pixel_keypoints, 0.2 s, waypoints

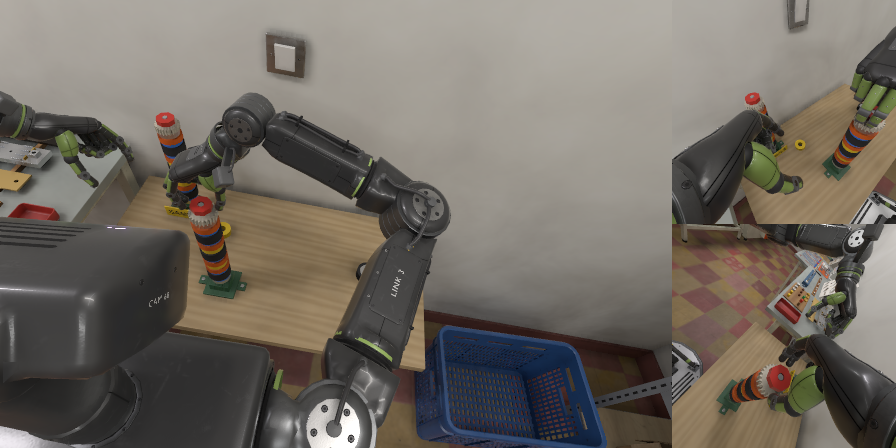R -259 -40 664, -13 60 79, -99 -12 -7, 52, tips 15 13 124, 24 80 125, 6 80 125, -10 40 66, -22 39 59. L -444 -111 683, 33 73 60, -45 68 -58, 48, tips 15 -4 125, 15 -90 126, 6 -43 74, -10 -41 66, -22 -39 59. Base. Camera 868, 13 -60 -79

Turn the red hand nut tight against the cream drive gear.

R351398500384462513345473488t499499500i500500500m500501500l500500499 L227331500262429503288401498t500500500i500499500m500500499l501500500
